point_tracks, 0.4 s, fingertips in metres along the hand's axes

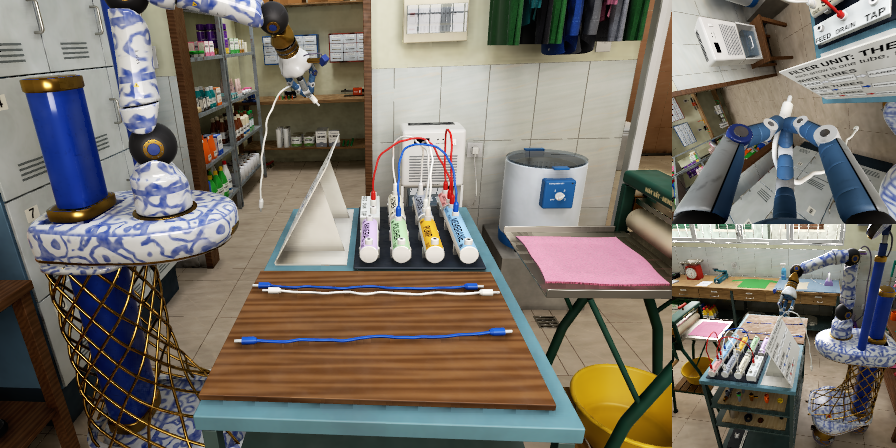R -81 -382 1317, 28 46 84, -69 71 -16, 0, tips 0 -8 148, 5 3 146, -8 7 148. Base. Camera 1345, -4 -93 -37
0: (291.8, 58.6, 1.215)
1: (309.3, 87.9, 1.318)
2: (304.4, 92.6, 1.315)
3 thumb: (0.000, -0.008, 0.148)
4 index: (0.005, 0.003, 0.146)
5 middle: (-0.008, 0.007, 0.148)
base: (0.000, 0.000, 0.000)

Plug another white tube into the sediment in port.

0: (291.7, 58.6, 1.215)
1: (309.2, 87.9, 1.318)
2: (304.4, 92.6, 1.315)
3 thumb: (0.000, 0.000, 0.144)
4 index: (-0.002, -0.001, 0.142)
5 middle: (0.001, -0.001, 0.142)
base: (0.000, 0.006, 0.000)
